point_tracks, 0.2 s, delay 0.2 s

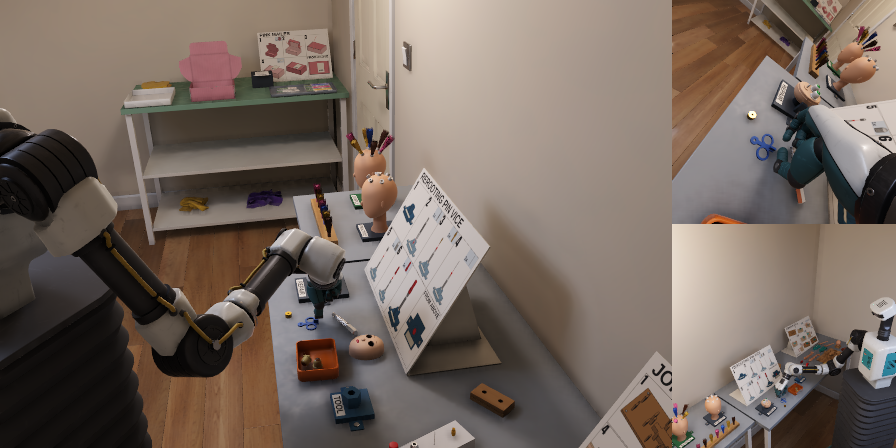R -38 193 1356, 4 88 47, -7 -46 88, 3, tips 18 34 106, 18 60 108, 6 44 74, -10 40 66, -22 39 60. Base. Camera 778, -4 -90 -42
0: (314.7, 264.6, 1.300)
1: (317.7, 314.4, 1.346)
2: (317.2, 308.2, 1.366)
3: (0.018, 0.034, 0.106)
4: (0.018, 0.060, 0.108)
5: (0.006, 0.044, 0.074)
6: (-0.010, 0.040, 0.066)
7: (-0.022, 0.039, 0.060)
base: (0.000, 0.000, 0.000)

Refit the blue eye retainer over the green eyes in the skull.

0: (314.9, 274.8, 1.311)
1: (317.8, 323.6, 1.357)
2: (317.8, 317.6, 1.377)
3: (0.018, 0.037, 0.107)
4: (0.018, 0.058, 0.108)
5: (0.007, 0.044, 0.073)
7: (-0.022, 0.039, 0.059)
